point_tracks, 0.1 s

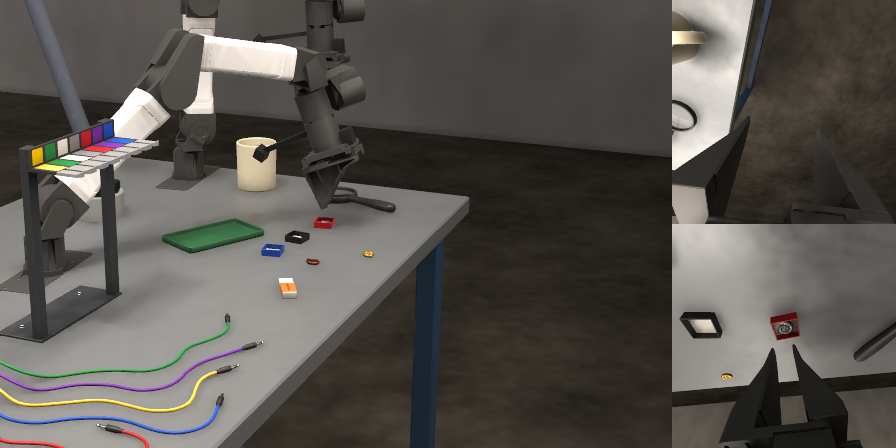R -22 -42 2014, 34 92 21, 21 -29 93, 20. L -70 -283 2398, 4 95 32, 22 -32 92, 75. Camera 616, 1 -95 -30
0: (299.6, 137.5, 1.989)
1: (320.0, 202.9, 1.995)
2: (325.1, 196.7, 2.033)
10: (299.0, 34.8, 2.359)
11: (307.5, 86.2, 2.441)
12: (296.5, 95.7, 2.354)

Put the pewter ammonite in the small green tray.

0: (301.3, 141.3, 1.992)
1: (322.1, 206.4, 1.999)
2: (327.0, 200.2, 2.037)
